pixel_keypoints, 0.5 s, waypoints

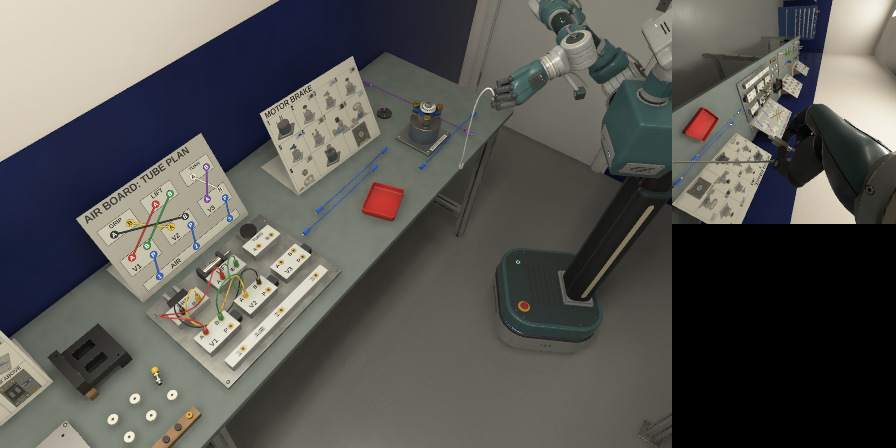R 402 -319 1303, -66 7 75, -53 67 -53, 2, tips 19 34 106, 18 56 108, 7 45 62, -10 43 56, -22 42 51. Base. Camera 2100, 0 -62 -79

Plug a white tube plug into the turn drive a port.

R699294500656311498654315501t499504498i502492495m500500500r500500500l501499501 B584594536
